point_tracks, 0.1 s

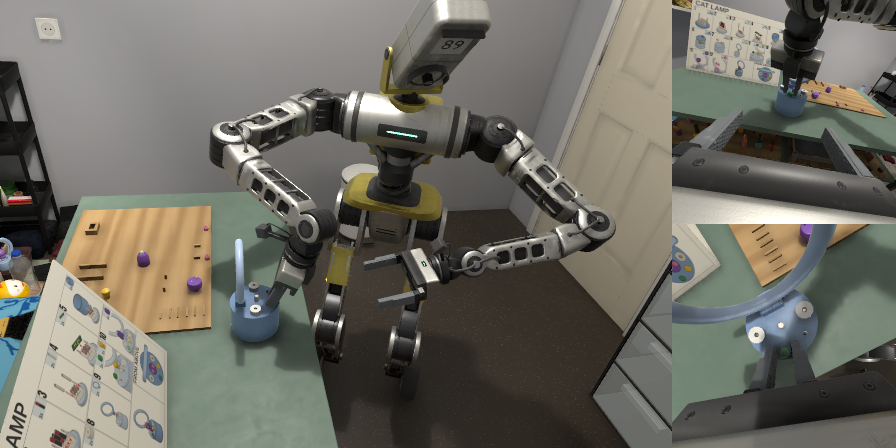R -132 153 1014, -46 72 52, 8 -55 83, 22. L 85 126 1024, -97 21 -9, -20 -56 81, 110. Base. Camera 798, 9 -82 -56
0: (296.1, 256.9, 0.951)
1: (270.4, 302.6, 0.997)
2: (274.1, 289.2, 1.031)
10: (429.1, 270.0, 1.036)
11: (367.5, 263.3, 1.077)
12: (383.7, 303.6, 0.972)
base: (0.000, 0.000, 0.000)

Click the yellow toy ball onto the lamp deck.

0: (296.2, 256.2, 0.950)
1: (270.4, 302.0, 0.996)
2: (274.1, 288.5, 1.030)
10: (429.2, 269.9, 1.036)
11: (367.6, 263.2, 1.077)
12: (383.8, 303.5, 0.972)
